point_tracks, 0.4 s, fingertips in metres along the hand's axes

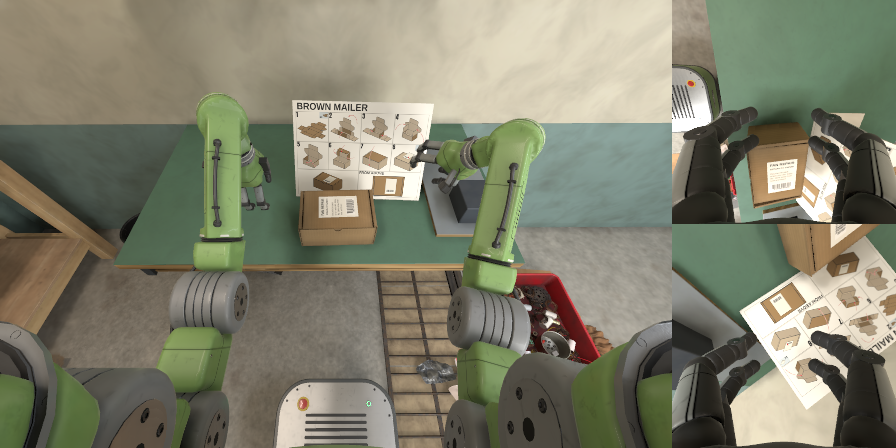R 245 -150 708, -26 -4 96, -82 -52 -24, 60, tips 19 -37 147, 18 38 146, -18 37 146, -18 -38 146. L -197 -84 696, 0 39 92, -3 -92 39, 59, tips 19 38 146, 18 -38 146, -18 -38 147, -18 39 147. Base. Head 0 54. Camera 702, 0 -58 -81
0: (460.2, 157.4, 0.592)
1: (438.9, 174.6, 0.718)
2: (416.7, 157.4, 0.698)
3 thumb: (0.019, -0.037, 0.147)
4 index: (0.018, 0.038, 0.146)
5 middle: (-0.018, 0.037, 0.146)
6 ring: (-0.018, -0.038, 0.146)
10: (244.8, 163.3, 0.585)
11: (260.3, 177.6, 0.711)
12: (258.0, 204.4, 0.680)
13 thumb: (0.019, 0.038, 0.146)
14 index: (0.018, -0.038, 0.146)
15 middle: (-0.018, -0.038, 0.147)
16 ring: (-0.018, 0.039, 0.147)
base: (0.000, 0.000, 0.000)
head: (-0.001, 0.948)

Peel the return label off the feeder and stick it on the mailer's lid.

0: (459.9, 157.5, 0.592)
1: (438.8, 174.8, 0.718)
2: (416.4, 157.4, 0.698)
5 middle: (-0.018, 0.038, 0.146)
6 ring: (-0.018, -0.037, 0.146)
10: (221.1, 165.4, 0.581)
11: (240.6, 178.6, 0.708)
12: (237.5, 206.0, 0.678)
15 middle: (-0.018, -0.039, 0.147)
